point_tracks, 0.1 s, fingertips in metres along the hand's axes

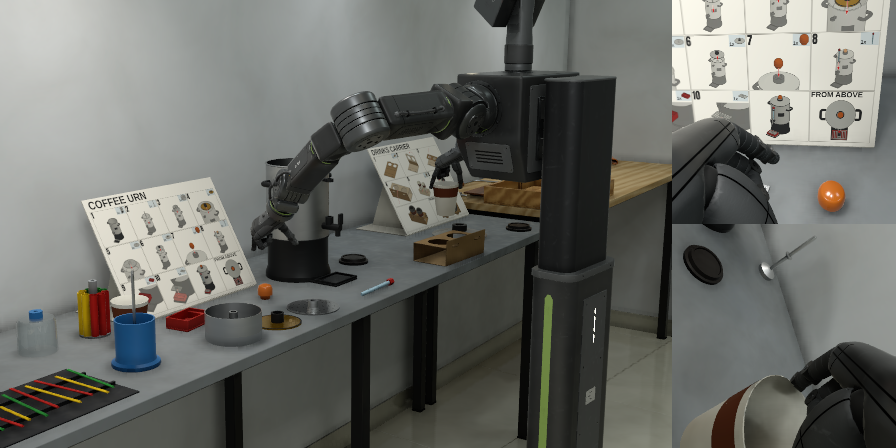R 320 -113 2784, 1 89 45, -100 -1 4, 49, tips 12 -1 105, 13 82 106, 6 37 53, -9 36 47, -18 35 43. L -144 48 2203, 25 71 66, 97 -14 -21, 61, tips 13 11 103, 13 -89 104, 5 -37 62, -8 -34 55, -18 -33 50. Base. Camera 641, 0 -98 -20
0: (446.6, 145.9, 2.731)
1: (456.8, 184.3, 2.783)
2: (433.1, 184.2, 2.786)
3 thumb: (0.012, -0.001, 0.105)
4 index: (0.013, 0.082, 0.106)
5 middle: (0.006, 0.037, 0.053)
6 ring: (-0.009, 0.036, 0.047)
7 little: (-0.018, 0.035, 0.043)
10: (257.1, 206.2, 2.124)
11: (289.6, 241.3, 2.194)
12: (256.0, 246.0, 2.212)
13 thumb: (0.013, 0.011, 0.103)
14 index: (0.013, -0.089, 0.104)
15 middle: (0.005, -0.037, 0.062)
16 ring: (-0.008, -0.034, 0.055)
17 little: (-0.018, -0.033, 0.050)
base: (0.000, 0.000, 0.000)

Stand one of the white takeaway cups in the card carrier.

0: (446.6, 145.8, 2.730)
1: (454.3, 184.2, 2.782)
2: (435.7, 184.1, 2.785)
3 thumb: (0.013, 0.009, 0.106)
4 index: (0.012, 0.072, 0.108)
5 middle: (0.006, 0.038, 0.053)
6 ring: (-0.009, 0.035, 0.047)
10: (257.2, 206.2, 2.123)
11: (289.7, 241.3, 2.194)
12: (256.0, 245.9, 2.211)
16 ring: (-0.008, -0.034, 0.056)
17 little: (-0.017, -0.033, 0.050)
base: (-0.013, 0.027, -0.095)
